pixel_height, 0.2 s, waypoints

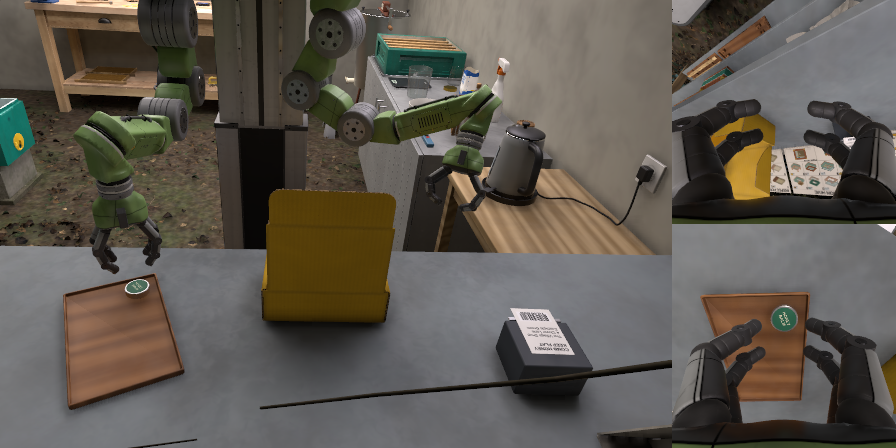R -372 581 747, 0 100 0, 89 0 46, 48, tips 19 -32 147, 18 32 147, -18 32 147, -18 -32 147. L 306 547 957, -22 87 -45, 90 0 -44, 46, tips 18 31 130, 18 -31 131, -18 -31 131, -18 31 131. Base. Camera 674, 3 54 84, 100 -6 0

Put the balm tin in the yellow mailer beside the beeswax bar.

R132269062500500500501t500500500i500501500m500500500r500500500 L448208127500500500499t500500500i500500500m500499500r500500500 B500500500
